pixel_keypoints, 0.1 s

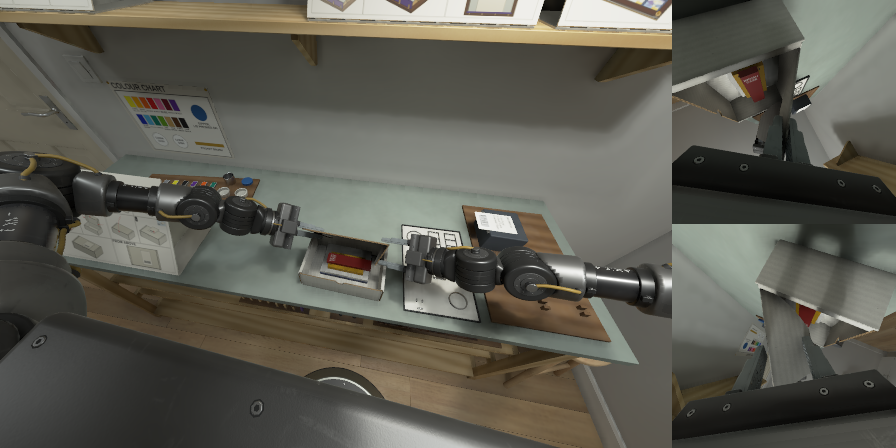R 132 74 599, -73 -9 67, -15 99 -4, 50. L -49 24 622, 86 21 46, 22 -97 3, 7. Base. Head 13 50. Camera 647, 0 -64 -77

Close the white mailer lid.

R591567505549529496545563510 L438512500482515500480525504 B500500500 E499500
